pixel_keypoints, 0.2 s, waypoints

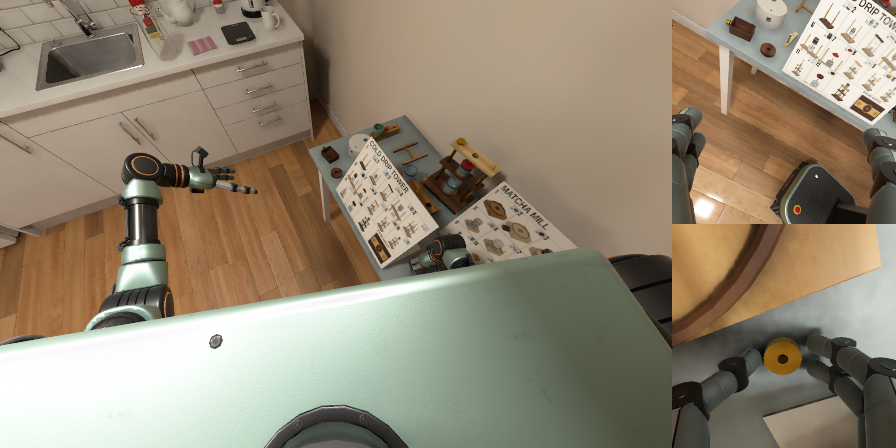R 339 168 887, -1 43 90, -99 12 -6, 37, tips 0 -27 146, 12 26 146, -12 26 147. L -299 -131 700, 65 -5 76, 69 46 -56, 126, tips 0 75 145, 12 -74 147, -12 -74 147. Base. Camera 891, 0 -43 -90

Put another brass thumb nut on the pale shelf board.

R596548500590560499578563500t500506500i500496500m500495500 L362430500415449500394425500 B500500500
